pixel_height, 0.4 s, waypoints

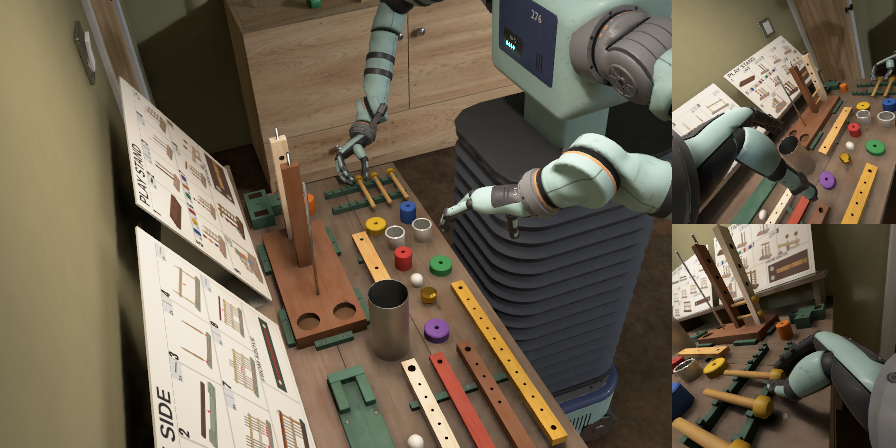R -27 857 1183, 26 45 -85, -96 0 -29, 13, tips 13 24 104, 17 50 105, 3 49 105. L 158 620 709, -11 95 29, 97 16 -17, 81, tips 13 10 103, 18 -89 104, 3 -90 105. Base. Camera 882, -6 64 77, 100 9 0

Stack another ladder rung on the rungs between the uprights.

R345165066499500501487t500510498i500495499m500497498 L480227262 B500500500
